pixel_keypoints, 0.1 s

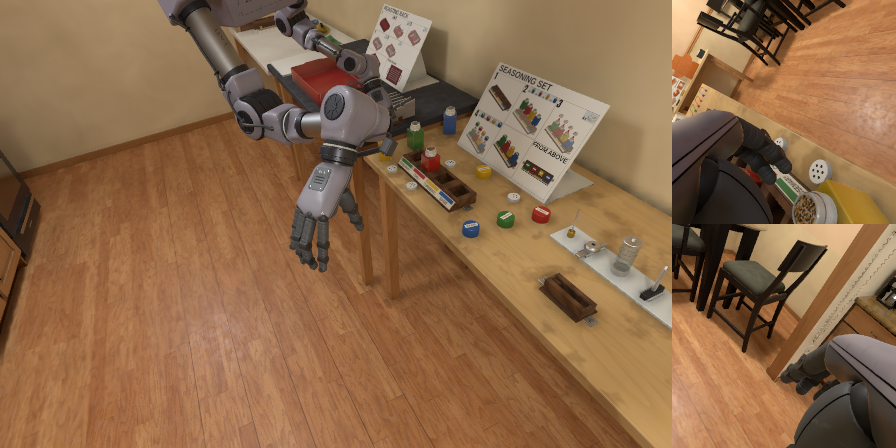R 6 34 712, 21 81 55, -63 54 -56, 96, tips 15 -12 123, 26 105 124, 5 106 125, -16 106 122, -40 102 103. L 168 -327 1426, 41 69 59, -1 -64 76, 68, tips 15 -5 124, 24 -88 126, 5 -88 125, -11 -40 66, -27 -37 59. Base. Camera 809, -13 -75 -64

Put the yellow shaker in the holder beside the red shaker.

R487439500 L535321508546357505548373511t500495500i500505500m500504500r500500500l500500500 B500500500
